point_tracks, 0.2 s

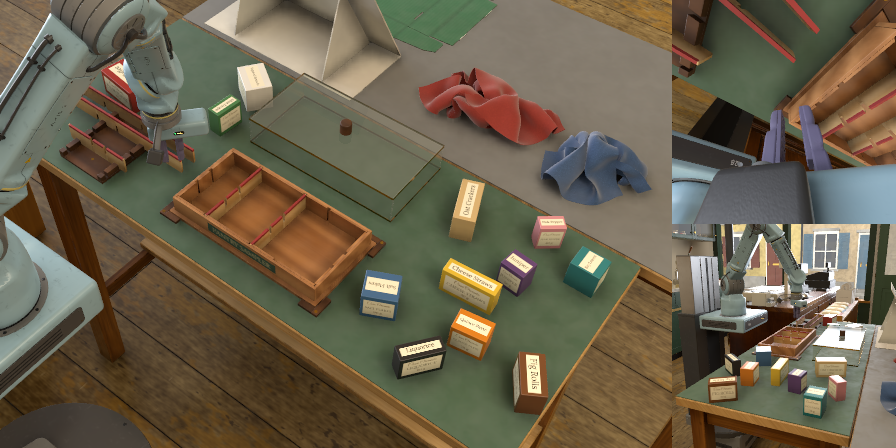R -307 -127 1564, -2 65 76, 98 -15 16, 16. Base. Camera 1219, 3 -64 -76
0: (158.7, 104.1, 1.473)
1: (157.4, 154.9, 1.561)
2: (177.2, 152.2, 1.567)
base: (0.000, 0.000, 0.000)

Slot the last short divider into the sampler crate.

0: (139.0, 96.5, 1.484)
1: (138.9, 148.1, 1.571)
2: (158.1, 143.4, 1.581)
